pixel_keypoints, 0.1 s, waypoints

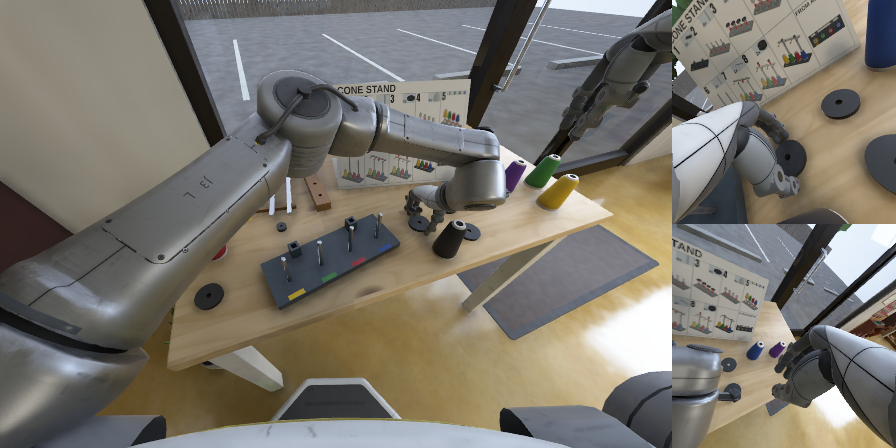R 372 -152 344, 0 67 74, 49 -65 58, 16, tips 16 35 135, 26 67 136, 7 67 135, -11 43 72. L 236 -11 627, 0 66 75, 32 71 -62, 63, tips 12 -11 134, 26 -90 135, 7 -90 135, -11 -43 71. Base. Camera 477, 0 -67 -74

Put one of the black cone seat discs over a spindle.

R823195502741357505738346497t500500500i500500500m500501500r500500500 L596444505592512499574478508t500500500i500499500m500499500r500500500
